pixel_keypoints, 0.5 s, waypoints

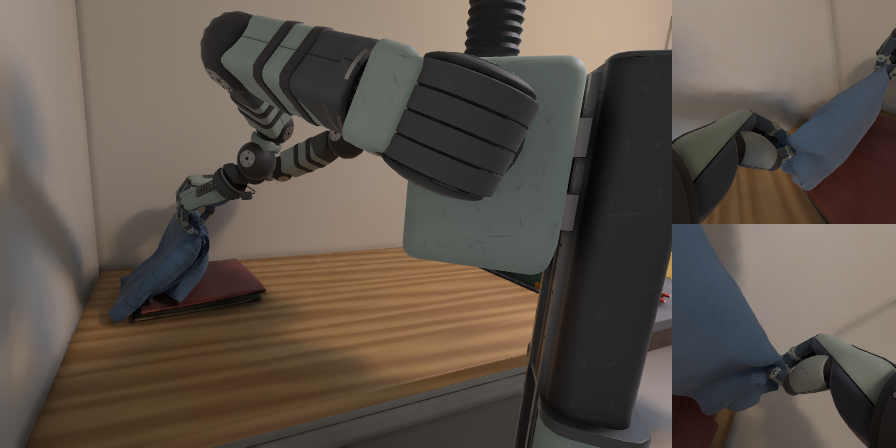R -386 -43 989, -60 80 8, -72 -49 -49, 0, tips 20 36 103, 18 49 107, 7 44 105, -10 39 103. L -285 2 798, -26 76 60, 95 7 31, 0, tips 11 -38 102, 19 -47 106, 2 -48 106, -10 -40 102. Base. Camera 1156, 5 -98 -22

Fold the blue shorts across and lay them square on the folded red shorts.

R382429515359486514352481514t498531481i497474487m498490494r500501500 L374442519375512518365511519t507470481i497523489m501513493r500500500 B500500500
